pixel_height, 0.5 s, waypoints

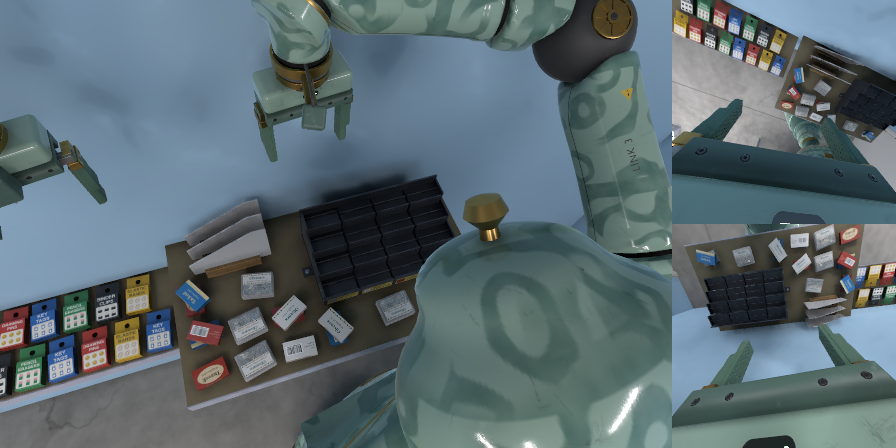R -30 463 390, 0 100 0, -92 0 -40, 92. L -335 443 259, 0 100 0, 89 0 45, 110. Base. Camera 869, 2 87 48, 100 -3 0

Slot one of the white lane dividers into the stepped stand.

R273187283501600500428 L155274324497509499500 B500500500
